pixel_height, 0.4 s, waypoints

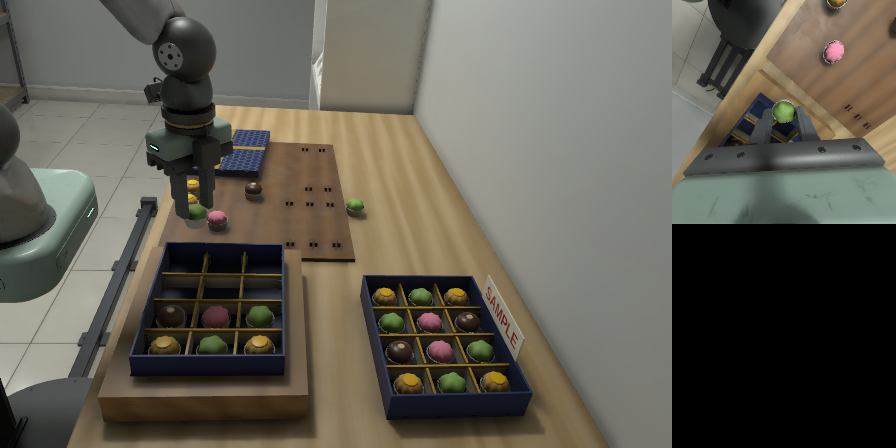R -175 403 681, 0 100 1, 64 0 77, 33. Base. Camera 528, 4 52 85, 100 -8 0

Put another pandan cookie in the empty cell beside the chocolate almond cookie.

R179243114499500500499 B500500500
